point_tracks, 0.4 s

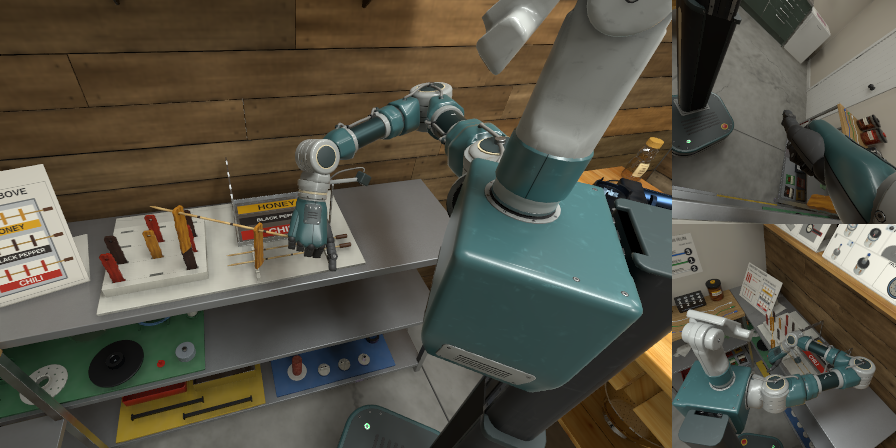R -55 75 780, -19 70 69, 4 71 -70, 0, tips 54 100 78, 23 47 56, 5 45 53, -12 42 47, -29 43 48. Base. Camera 760, 7 -74 -67
0: (318.2, 218.8, 0.697)
1: (309.8, 253.8, 0.787)
2: (309.7, 260.9, 0.773)
3: (0.054, 0.100, 0.078)
4: (0.023, 0.047, 0.056)
5: (0.005, 0.045, 0.053)
6: (-0.012, 0.042, 0.047)
7: (-0.029, 0.043, 0.048)
base: (0.000, 0.000, 0.000)

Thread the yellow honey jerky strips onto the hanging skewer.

0: (349.3, 192.9, 0.782)
1: (338.4, 224.9, 0.877)
2: (340.4, 231.1, 0.864)
4: (0.023, 0.049, 0.055)
5: (0.005, 0.047, 0.053)
6: (-0.012, 0.043, 0.046)
7: (-0.029, 0.044, 0.048)
